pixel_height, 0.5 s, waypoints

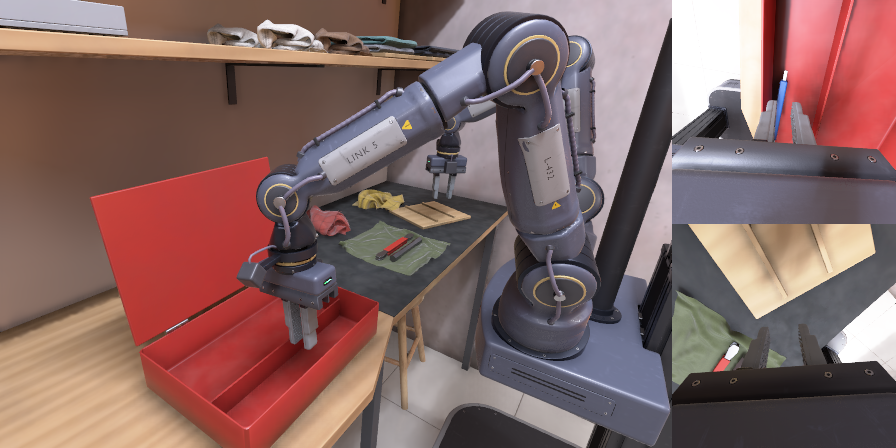R 342 355 1139, 0 100 0, 99 0 10, 34. L -41 374 466, 9 99 -6, -82 11 56, 17. Base. Camera 471, 1 38 93, 100 -2 0

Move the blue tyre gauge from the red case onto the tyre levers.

R441193116 L293348095499500500497 B500500500
